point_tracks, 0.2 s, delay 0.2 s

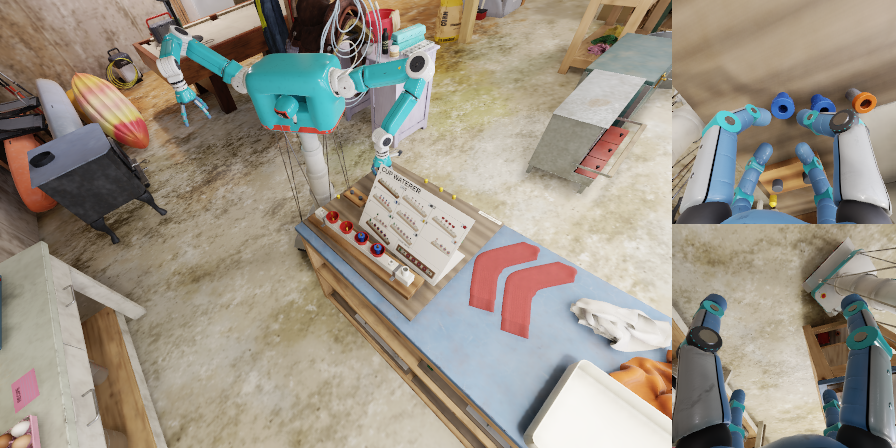R -647 -505 1300, 15 62 77, 93 18 -32, 126, tips 0 -73 123, 72 0 123, 0 72 123, -72 0 123. L 224 -233 1354, 13 62 77, 88 29 -38, 38, tips 0 25 123, 26 0 123, 0 -26 123, -26 0 123. Base. Camera 1849, -14 -61 -78
0: (181.0, 88.6, 1.208)
1: (183.7, 113.4, 1.324)
2: (207.9, 115.1, 1.277)
3: (0.000, -0.073, 0.123)
4: (0.072, 0.000, 0.123)
5: (0.000, 0.072, 0.123)
6: (-0.072, 0.000, 0.123)
10: (381.2, 154.9, 1.261)
11: (387.0, 176.2, 1.343)
12: (375.7, 173.6, 1.365)
13: (0.000, 0.025, 0.123)
14: (0.026, 0.000, 0.123)
15: (0.000, -0.026, 0.123)
16: (-0.026, 0.000, 0.123)
base: (0.000, 0.000, 0.000)

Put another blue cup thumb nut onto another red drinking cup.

0: (180.9, 88.6, 1.208)
1: (183.7, 113.4, 1.324)
2: (207.9, 115.2, 1.277)
10: (382.5, 155.1, 1.269)
11: (388.2, 176.4, 1.351)
12: (377.0, 173.6, 1.373)
14: (0.025, 0.000, 0.123)
15: (0.000, -0.025, 0.123)
